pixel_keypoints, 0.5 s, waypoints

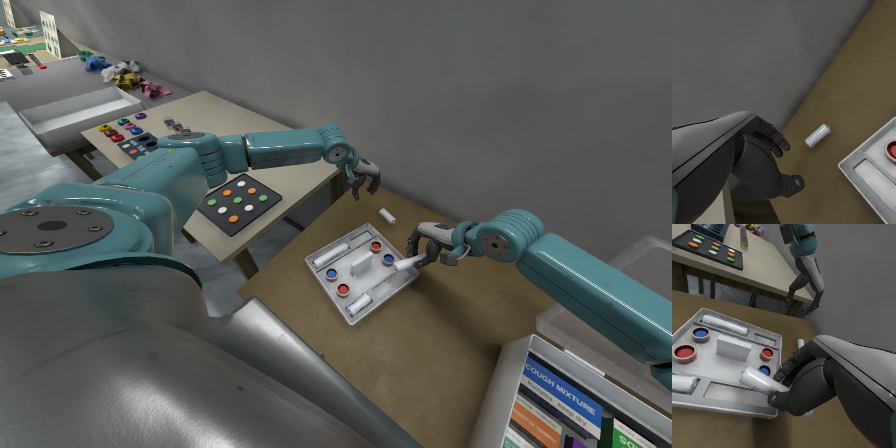R 195 83 550, -19 71 68, -23 -71 67, 15, tips 15 30 124, 21 59 125, 4 62 125. L 88 -95 695, 0 64 77, -83 43 -36, 41, tips 15 -19 124, 21 -75 126, 4 -75 125. Base. Camera 592, 0 -64 -77

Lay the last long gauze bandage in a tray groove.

R575517580563573566557562552t500501499i500499500m500501500 L531404500520458502534449497t499500500i501501500m500500500 B499500500
